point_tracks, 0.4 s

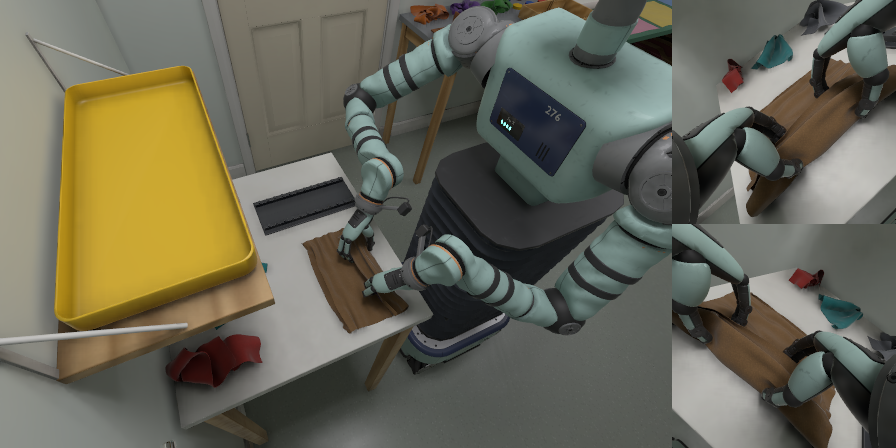R 58 69 811, 21 72 66, -86 46 -23, 40, tips 13 13 104, 18 65 105, 3 65 105. L 101 139 761, -1 34 94, 95 -28 11, 28, tips 13 -20 104, 18 -60 105, 4 -60 105. Base. Camera 709, 3 -59 -80
0: (350.4, 214.9, 0.732)
1: (369.6, 245.8, 0.818)
2: (348.6, 257.6, 0.805)
3: (0.013, 0.013, 0.104)
4: (0.018, 0.065, 0.105)
5: (0.003, 0.065, 0.105)
10: (388.2, 274.5, 0.648)
11: (389.6, 281.5, 0.764)
12: (369.7, 287.9, 0.758)
13: (0.013, -0.020, 0.104)
14: (0.018, -0.060, 0.105)
15: (0.004, -0.060, 0.105)
base: (0.000, 0.000, 0.000)

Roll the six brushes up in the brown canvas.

0: (350.8, 213.6, 0.737)
1: (370.9, 245.3, 0.822)
2: (346.1, 258.1, 0.805)
3: (0.013, 0.007, 0.104)
4: (0.018, 0.070, 0.105)
5: (0.003, 0.073, 0.106)
10: (388.2, 274.6, 0.649)
11: (389.6, 281.5, 0.764)
12: (369.7, 287.9, 0.759)
13: (0.013, -0.019, 0.104)
15: (0.004, -0.061, 0.105)
